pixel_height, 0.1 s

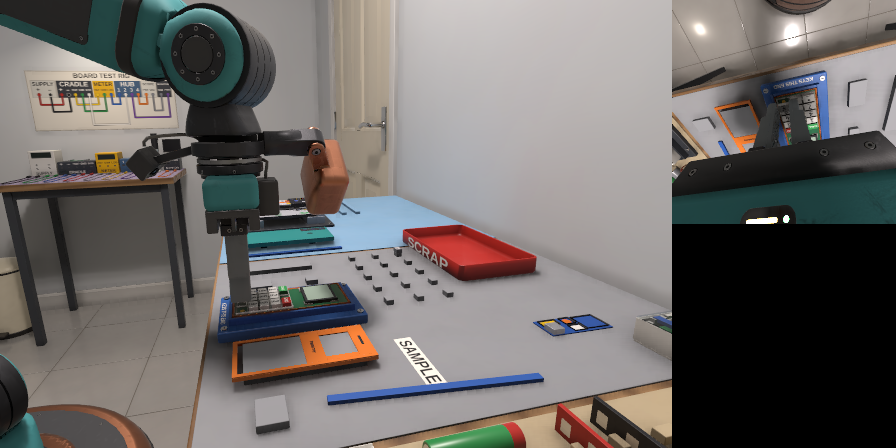R -106 161 392, 0 100 0, -23 0 97, 14. Camera 211, -1 24 97, 100 2 0

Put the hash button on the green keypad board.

R239291042500500500498
